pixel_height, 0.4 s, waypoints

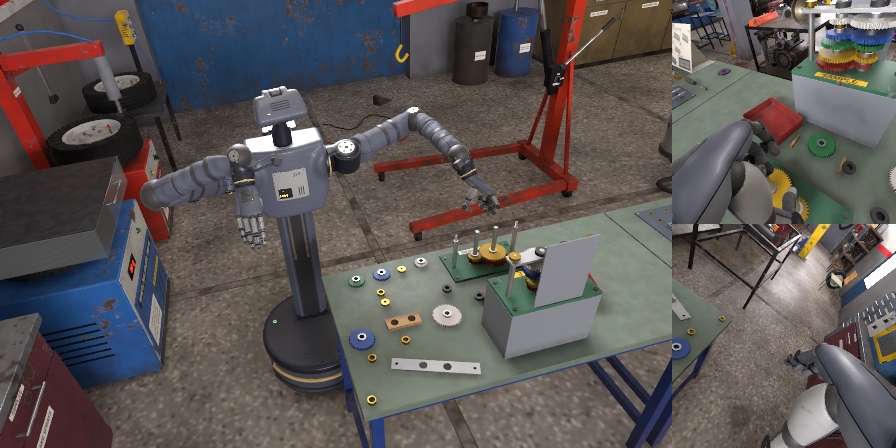R -297 820 1088, 0 100 0, 21 0 -98, 96, tips 15 -12 123, 21 106 124, 4 106 125, -13 107 122, -28 104 102. L 407 998 1325, -19 89 -42, -92 -1 39, 30, tips 16 -16 107, 16 -78 107, 6 -44 74, -10 -40 66, -22 -39 60. Base. Camera 1230, -5 60 80, 100 9 0

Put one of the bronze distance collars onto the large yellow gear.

R259230411 L478214232500500500501t500500500i500500500m500500500r500500500l500500500 B500500483
